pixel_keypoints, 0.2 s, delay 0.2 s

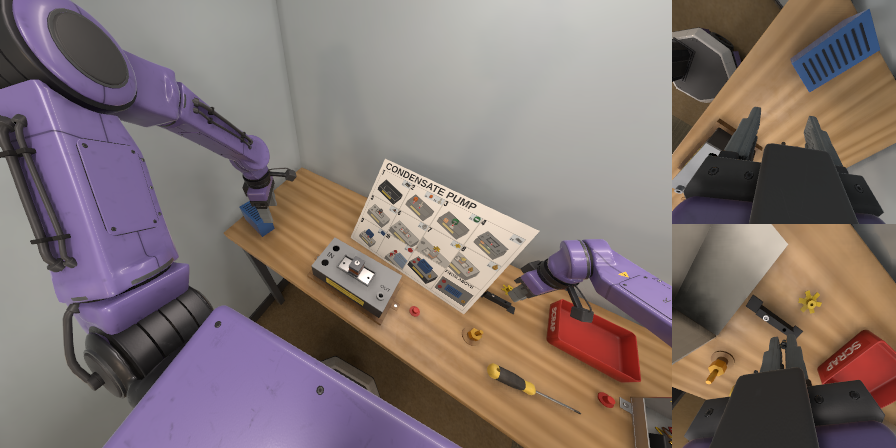R 500 195 616, 0 60 80, 97 -20 14, 10. L -208 -42 706, 0 60 80, 0 -80 60, 60. Base. Camera 689, 0 -60 -80

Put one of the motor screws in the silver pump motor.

R742543330697582356703578358 L423436500 B500500500
